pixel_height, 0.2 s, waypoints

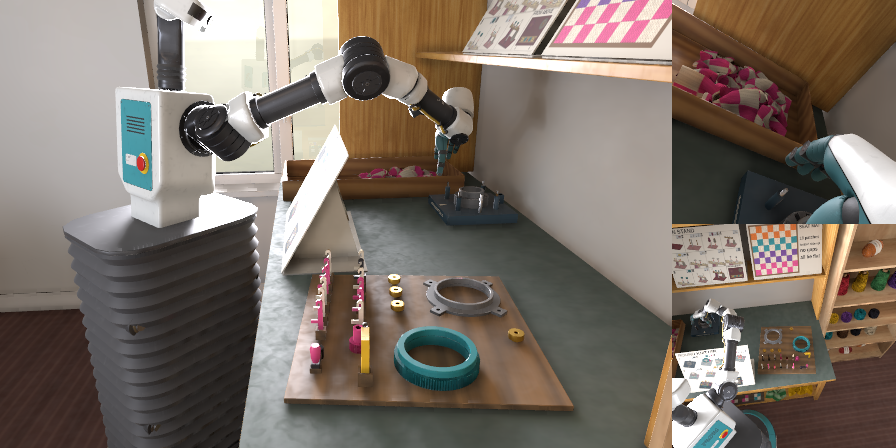R 285 316 1347, -6 98 17, 17 -15 97, 96, tips 15 -20 119, 21 108 123, 4 109 124, -13 110 120, -28 107 101. Base. Camera 477, -1 34 94, 100 2 0

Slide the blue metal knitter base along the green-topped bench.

R457171140487522497500t500507504i500498501m500498502r500497502l500498501 B500500500
